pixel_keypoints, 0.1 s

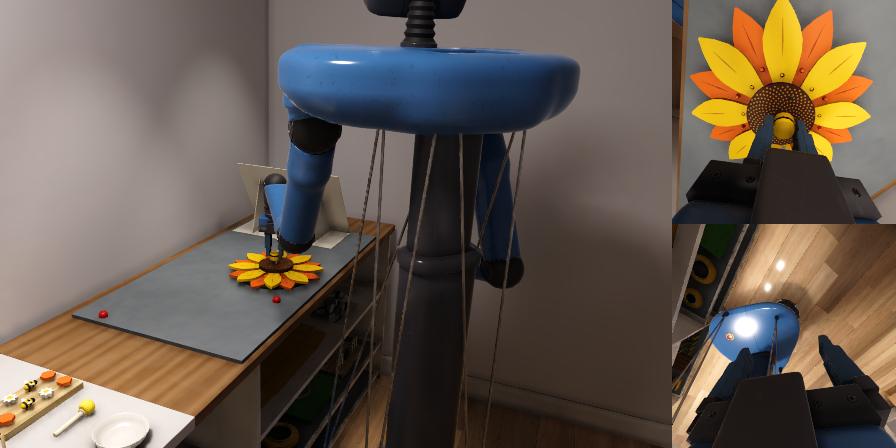R 266 223 1748, -4 95 32, 92 -10 39, 94. L -197 91 1874, -4 95 32, -99 -9 14, 30. Base. Camera 1527, 4 -95 -32

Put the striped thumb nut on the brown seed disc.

R590554500 L440488501433539501445542502 B500500500
